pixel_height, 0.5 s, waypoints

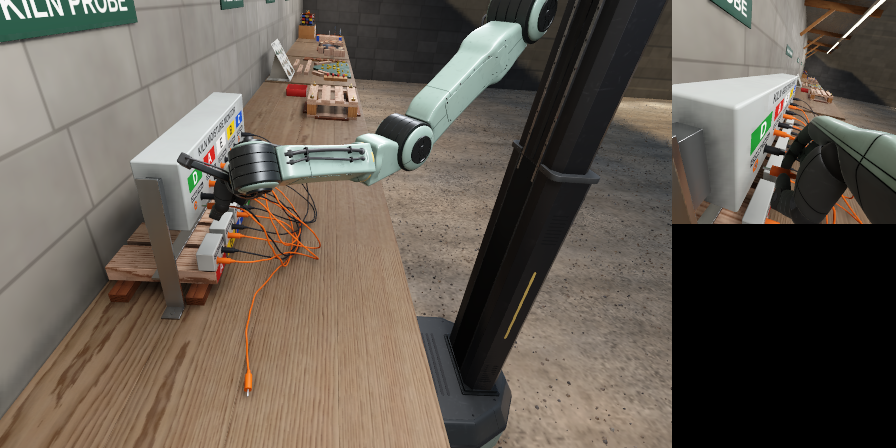R -227 404 679, -46 87 17, 6 -16 99, 1, tips 22 41 129, 25 67 131, 8 54 75, -13 52 67. Base. Camera 622, 3 53 85, 100 -6 0

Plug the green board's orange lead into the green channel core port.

R217207218500500500499t501505498i501495497m500500500r500500500 B500500500
